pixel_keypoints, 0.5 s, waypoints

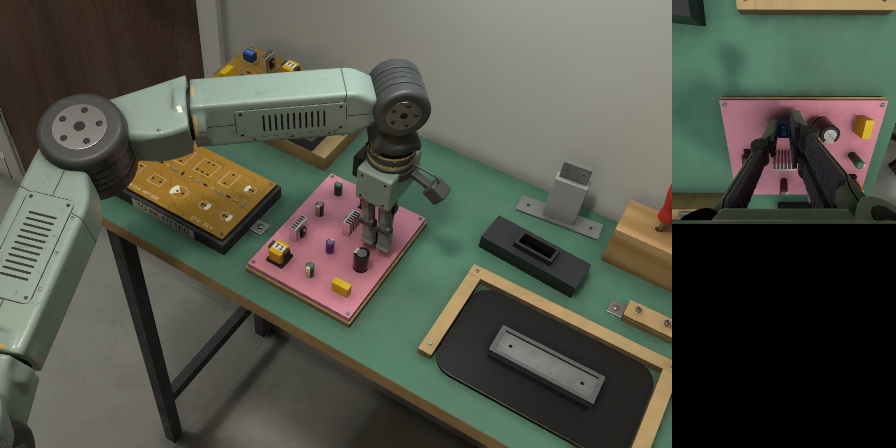R 65 11 1090, -4 66 75, -54 62 -57, 14. Camera 1728, 4 -66 -75

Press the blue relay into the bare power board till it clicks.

R531375480530461480520478484
